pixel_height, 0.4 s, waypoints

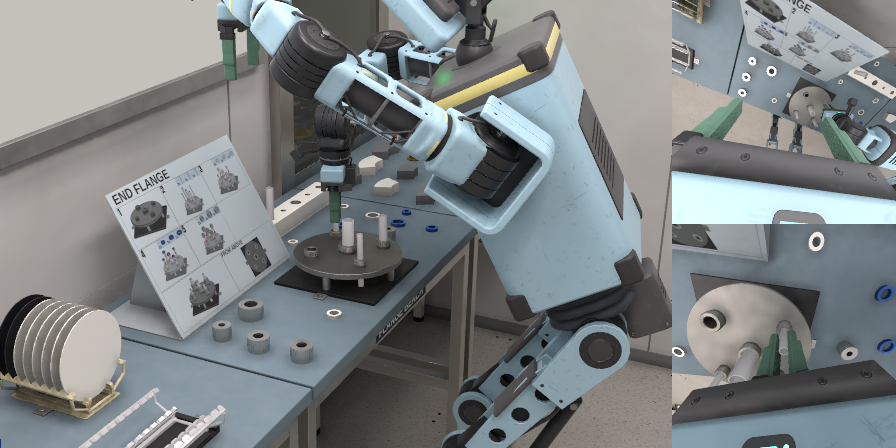R -6 803 2043, 1 100 -1, 11 1 99, 11. L -173 427 1833, 0 100 0, 26 0 97, 110. Base. Camera 908, 0 37 93, 100 1 0

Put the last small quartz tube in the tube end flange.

R334215104500500500512 L241065480500500500500 B501500500
